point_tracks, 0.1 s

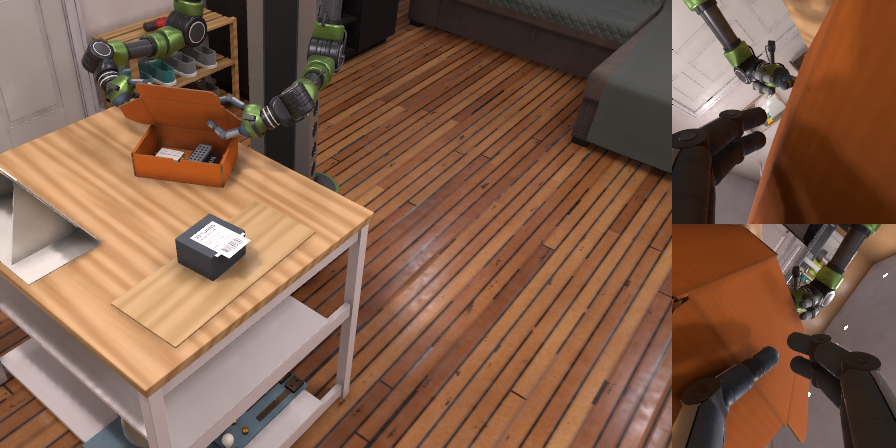R -499 -337 1792, 91 32 -25, 33 -94 1, 8, tips 0 -13 145, 12 11 147, -12 12 147. L -327 -292 1744, -95 -18 25, -20 98 -7, 29, tips 0 24 146, 12 -23 146, -12 -23 146. Base. Camera 1051, 6 -78 -63
0: (118.5, 89.5, 1.822)
1: (152.9, 105.9, 1.792)
2: (156.3, 96.4, 1.792)
3: (0.000, -0.013, 0.145)
4: (0.012, 0.011, 0.147)
5: (-0.012, 0.012, 0.147)
10: (254.4, 120.5, 1.714)
11: (211.4, 123.3, 1.742)
12: (215.3, 105.6, 1.746)
13: (0.000, 0.024, 0.146)
14: (0.012, -0.023, 0.146)
15: (-0.012, -0.023, 0.146)
base: (0.000, 0.000, 0.000)

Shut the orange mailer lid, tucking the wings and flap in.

0: (106.1, 85.4, 1.828)
1: (137.3, 109.9, 1.798)
2: (146.6, 83.9, 1.799)
3: (0.000, -0.041, 0.145)
4: (0.012, 0.037, 0.147)
5: (-0.012, 0.036, 0.147)
10: (258.0, 121.4, 1.716)
11: (213.5, 127.2, 1.741)
12: (220.7, 100.0, 1.748)
13: (0.000, 0.037, 0.146)
14: (0.012, -0.036, 0.146)
15: (-0.012, -0.037, 0.146)
